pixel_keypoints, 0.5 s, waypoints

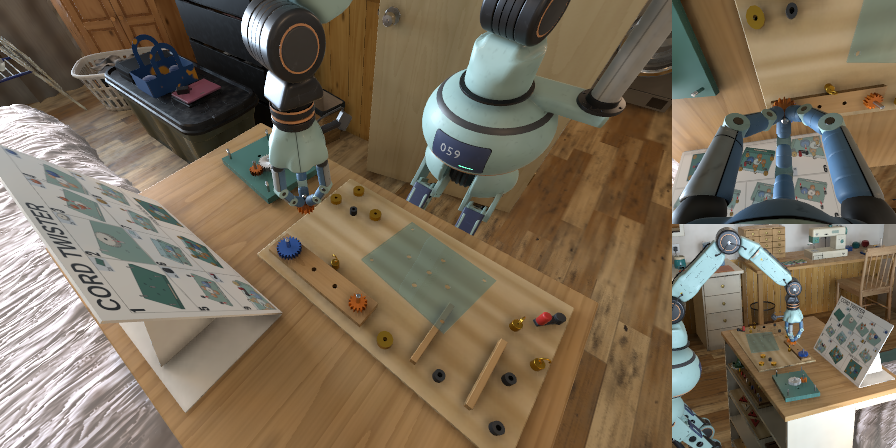R -56 -48 534, 1 64 77, 15 76 -63, 3, tips 0 -9 146, 9 5 146, -8 4 147. Base. Camera 1306, -2 -63 -78

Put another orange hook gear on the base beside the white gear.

R434308679446387646443395656t500508496i488493493m512494493 B500500500
